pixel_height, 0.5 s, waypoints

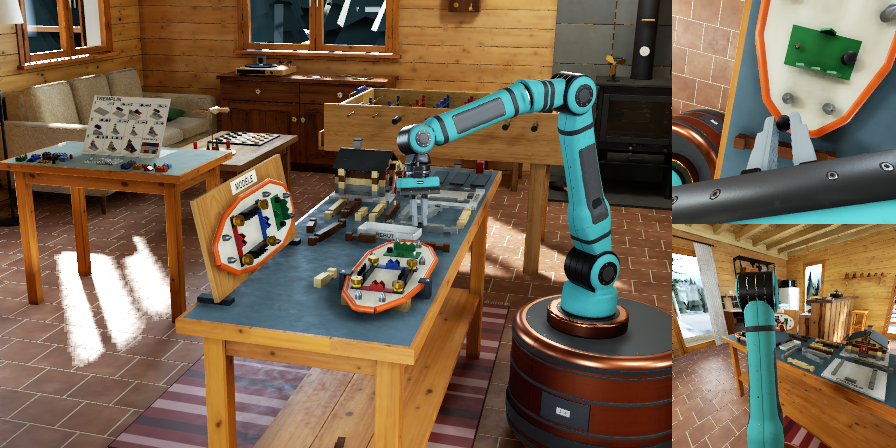R 230 632 2157, 5 96 -26, -99 0 -17, 15. Base. Camera 735, 0 28 96, 100 0 0

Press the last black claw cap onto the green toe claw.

R414234091499499501485 B500500500
